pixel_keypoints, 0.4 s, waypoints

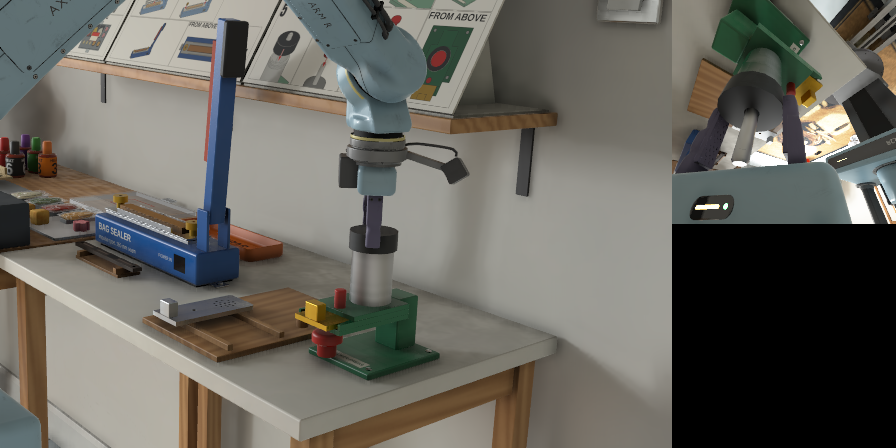R 43 14 1097, -4 97 23, 3 24 -97, 58. Base. Camera 425, 5 -97 -23

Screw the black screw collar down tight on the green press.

R522362510538506497494518524 B500500500
